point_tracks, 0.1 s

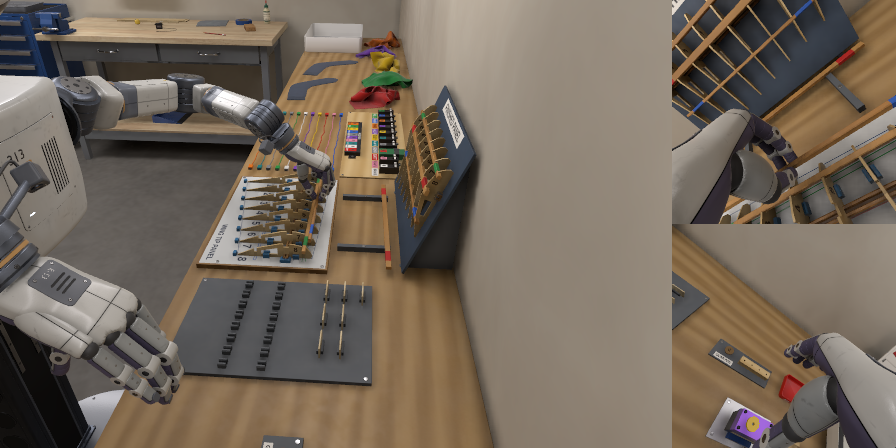R -221 145 481, -1 85 53, 100 4 -6, 96, tips 15 -12 123, 21 106 124, 4 106 125, -13 107 122, -28 104 102. L -46 -72 1183, 8 84 54, -99 3 10, 2, tips 15 -39 123, 23 -56 125, 6 -56 124, -10 -43 56, -22 -42 51. Base. Camera 646, 1 -84 -54
0: (82.6, 273.2, 0.417)
1: (59.9, 363.9, 0.485)
2: (171.7, 371.0, 0.478)
3: (0.015, -0.012, 0.123)
4: (0.021, 0.106, 0.124)
5: (0.004, 0.106, 0.125)
6: (-0.013, 0.107, 0.122)
7: (-0.028, 0.104, 0.102)
10: (311.3, 149.1, 1.119)
11: (312.2, 194.0, 1.185)
12: (320.9, 193.7, 1.182)
13: (0.015, -0.039, 0.123)
14: (0.023, -0.056, 0.125)
15: (0.006, -0.056, 0.124)
16: (-0.010, -0.043, 0.056)
17: (-0.022, -0.042, 0.051)
base: (0.000, 0.000, 0.000)

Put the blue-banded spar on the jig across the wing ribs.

0: (82.4, 273.2, 0.417)
1: (59.7, 363.9, 0.484)
2: (171.5, 371.0, 0.478)
10: (287.9, 148.2, 1.123)
11: (290.1, 193.1, 1.188)
12: (298.0, 192.8, 1.186)
13: (0.017, -0.049, 0.120)
14: (0.022, -0.050, 0.123)
15: (0.006, -0.052, 0.122)
16: (-0.010, -0.044, 0.055)
